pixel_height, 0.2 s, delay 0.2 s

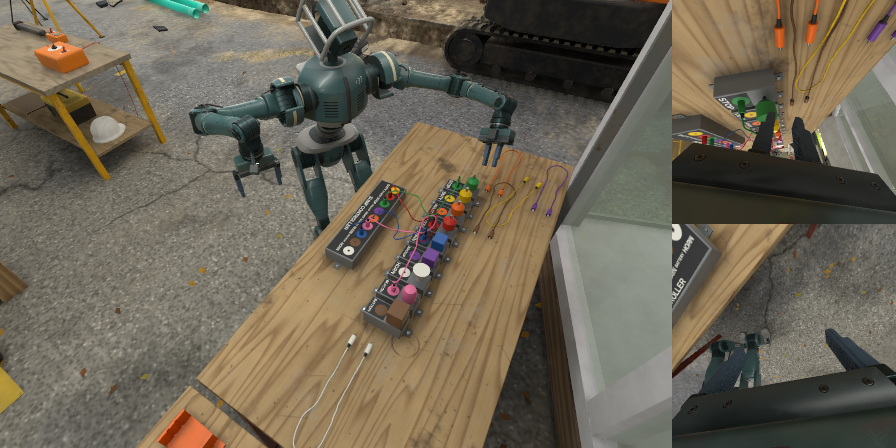R -269 753 854, 0 100 0, -89 0 -45, 110. L 520 845 1046, -24 73 -63, 67 -34 -66, 25. Base. Camera 988, -3 74 67, 100 4 0

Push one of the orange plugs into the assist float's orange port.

R260186235 L502170084503470537500 B500500500
